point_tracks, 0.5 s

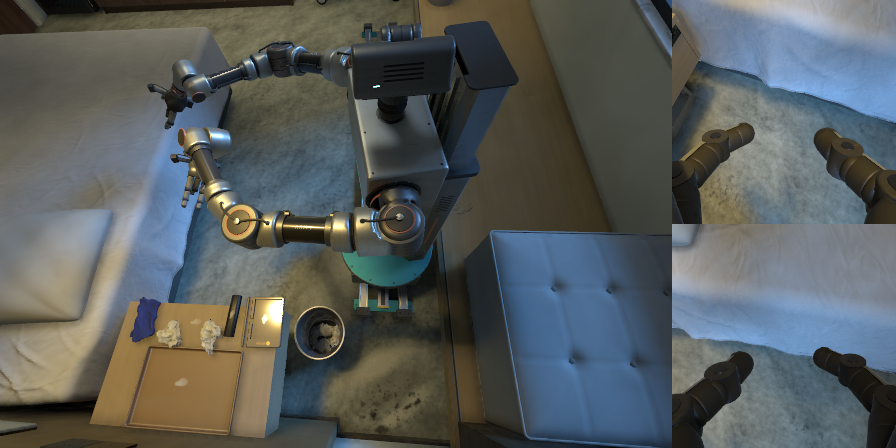R -669 -416 1218, -63 46 63, -21 -88 44, 44, tips 0 -32 145, 23 102 129, 0 29 147, -23 102 129. L -510 -143 1073, -63 46 63, -20 -88 44, 43, tips 0 31 145, 23 -101 131, 0 -30 147, -23 -101 131. Base. Camera 1117, -7 -43 -90
0: (176.0, 96.8, 1.143)
1: (166.7, 124.4, 1.204)
2: (167.2, 112.8, 1.232)
3: (0.000, -0.032, 0.145)
4: (0.023, 0.102, 0.129)
5: (0.000, 0.029, 0.147)
6: (-0.023, 0.102, 0.129)
10: (202.0, 162.2, 0.998)
11: (189.8, 174.8, 1.087)
12: (189.7, 189.6, 1.059)
13: (0.000, 0.031, 0.145)
14: (0.023, -0.101, 0.131)
15: (0.000, -0.030, 0.147)
16: (-0.023, -0.101, 0.131)
base: (0.000, 0.000, 0.000)

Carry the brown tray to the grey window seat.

0: (176.0, 96.8, 1.141)
1: (166.6, 124.4, 1.203)
2: (167.2, 112.7, 1.231)
4: (0.023, 0.102, 0.130)
5: (0.000, 0.030, 0.147)
6: (-0.023, 0.102, 0.130)
10: (202.0, 162.3, 0.997)
11: (189.8, 174.9, 1.086)
12: (189.7, 189.7, 1.059)
14: (0.023, -0.104, 0.128)
16: (-0.023, -0.104, 0.128)
base: (0.007, 0.038, 0.276)
